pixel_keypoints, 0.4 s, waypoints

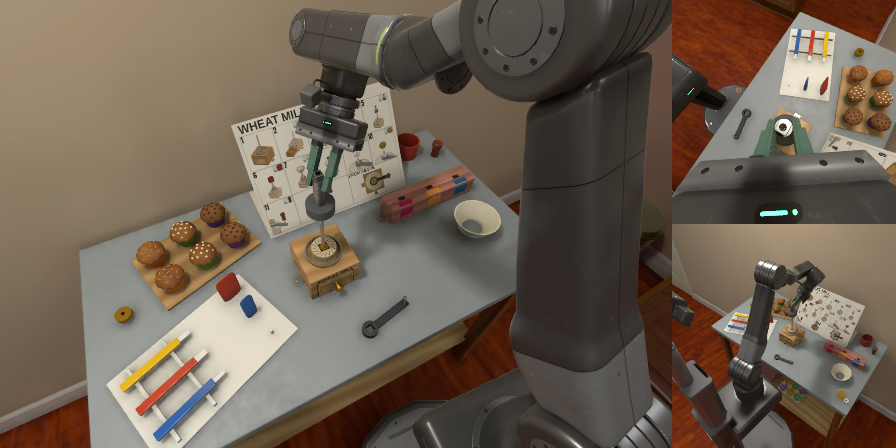R -31 -76 642, -25 90 37, -88 -36 30, 22. Base. Camera 764, -1 -62 -79

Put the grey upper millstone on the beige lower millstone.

R499380580489473580480467569 B500500500
